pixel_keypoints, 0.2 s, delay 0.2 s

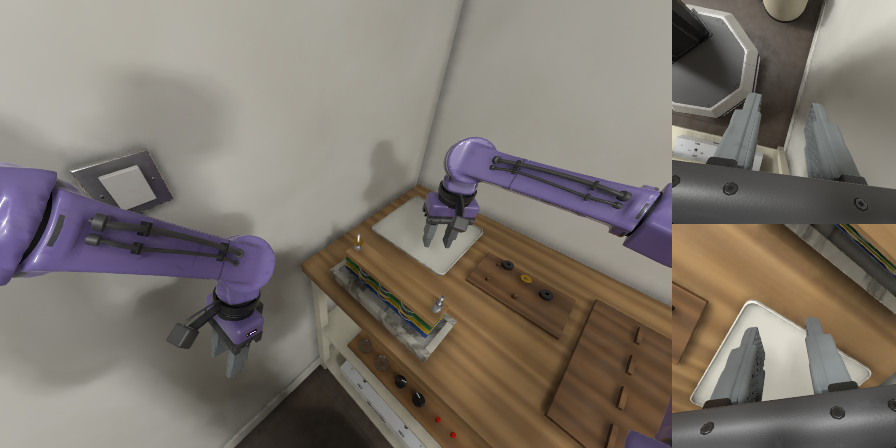R 239 38 606, -1 73 68, -100 -4 4, 37. L -193 238 457, -27 87 40, -74 -45 49, 39. Base. Head -3 43. Camera 1447, 0 -73 -68

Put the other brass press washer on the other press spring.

R671492545661548537637545539 L399622500383680500401715500 B500500500
